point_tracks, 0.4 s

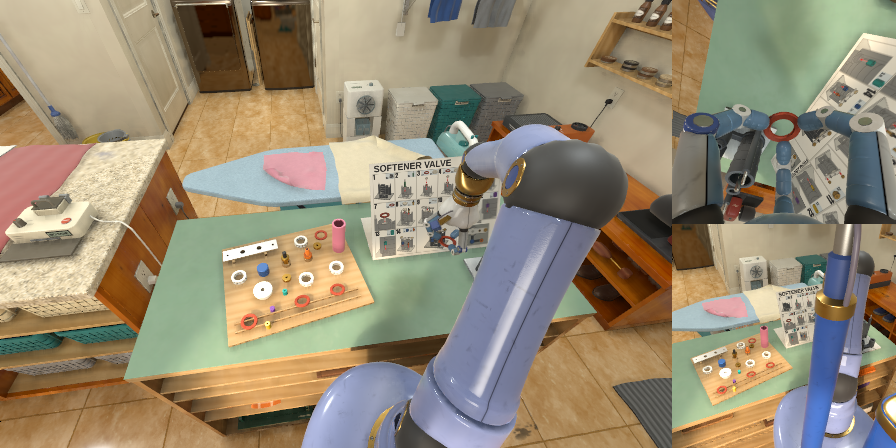R 294 47 770, -1 70 72, -12 -71 69, 34, tips 0 -26 132, 22 13 132, -21 12 132. Base. Camera 750, 0 -69 -72
0: (460.2, 207.2, 0.684)
1: (449.9, 248.5, 0.751)
2: (442.1, 233.1, 0.789)
3: (0.000, -0.026, 0.132)
4: (0.022, 0.013, 0.132)
5: (-0.021, 0.012, 0.132)
base: (0.000, 0.000, 0.000)

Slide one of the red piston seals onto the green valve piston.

0: (512.4, 196.4, 0.682)
1: (496.4, 238.4, 0.750)
2: (488.4, 224.2, 0.786)
3: (0.000, -0.025, 0.132)
4: (0.021, 0.011, 0.132)
5: (-0.019, 0.011, 0.131)
